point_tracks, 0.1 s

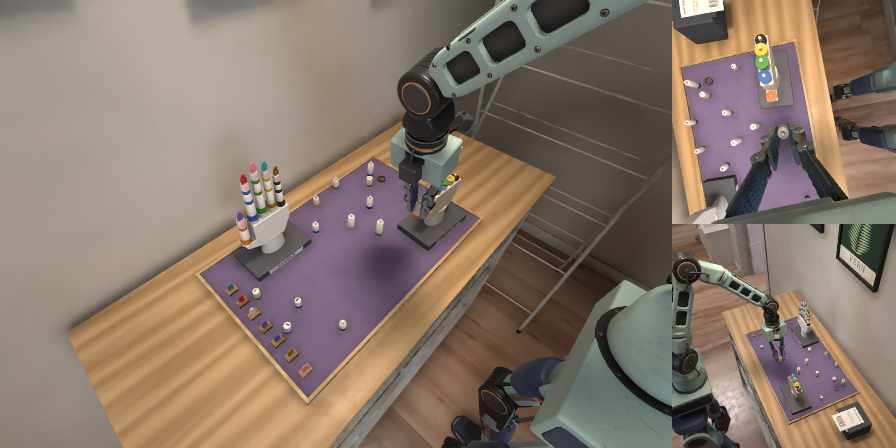R 165 -37 668, 15 51 85, 76 49 -43, 17. Base. Camera 658, 0 -66 -75
0: (422.1, 164.9, 0.567)
1: (409.8, 200.2, 0.676)
2: (426.0, 208.9, 0.660)
base: (0.000, 0.000, 0.000)

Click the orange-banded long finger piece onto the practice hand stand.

0: (429.7, 152.2, 0.601)
1: (421.8, 189.5, 0.706)
2: (429.8, 194.2, 0.697)
